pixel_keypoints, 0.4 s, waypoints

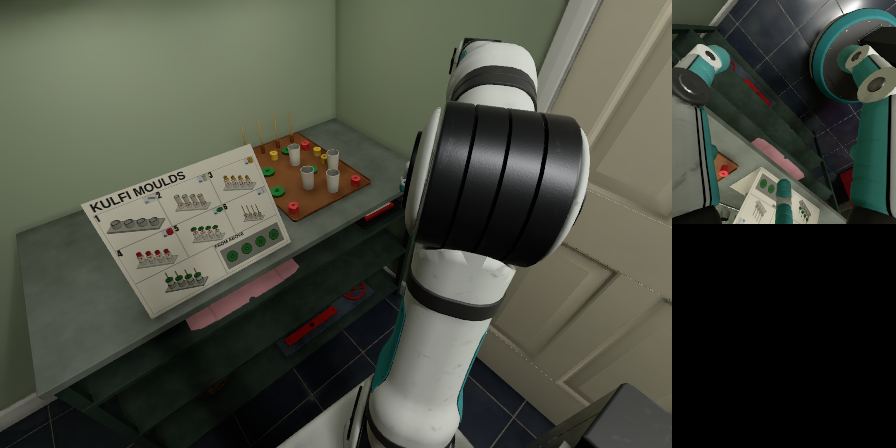R 232 -82 704, 0 73 69, -82 39 -42, 149, tips 0 -82 147, 78 -26 147, 48 67 147, -48 67 147, -78 -26 147. Base. Camera 703, 0 -73 -69

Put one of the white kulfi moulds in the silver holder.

R572377468586436465538471479t500511500i484506500m490486500r510486500l516506500
